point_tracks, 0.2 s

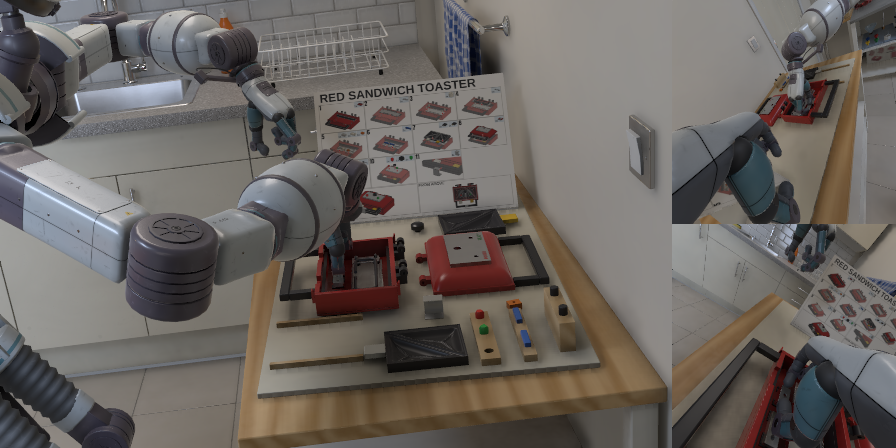R 7 82 1823, 10 92 38, 3 -39 92, 11, tips 24 35 134, 26 77 136, 9 55 79. L -125 -143 2039, 12 93 35, -73 -16 66, 28, tips 24 -25 134, 24 -92 136, 9 -54 92. Base. Camera 754, -11 -93 -35
0: (332.4, 207.6, 1.777)
1: (338.5, 269.5, 1.809)
2: (339.0, 262.6, 1.837)
3: (0.024, 0.035, 0.134)
4: (0.026, 0.077, 0.136)
5: (0.009, 0.055, 0.079)
10: (268.3, 100.8, 1.997)
11: (268.5, 154.6, 2.055)
12: (284.0, 157.2, 2.023)
13: (0.024, -0.025, 0.134)
14: (0.024, -0.092, 0.136)
15: (0.009, -0.054, 0.092)
base: (0.000, 0.000, 0.000)

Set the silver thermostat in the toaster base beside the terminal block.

0: (332.6, 207.4, 1.779)
1: (338.5, 268.3, 1.814)
2: (338.9, 263.9, 1.833)
3: (0.027, 0.060, 0.121)
4: (0.031, 0.056, 0.124)
5: (0.009, 0.056, 0.079)
10: (268.3, 100.9, 1.998)
11: (268.5, 154.6, 2.055)
12: (284.0, 157.2, 2.024)
14: (0.024, -0.092, 0.135)
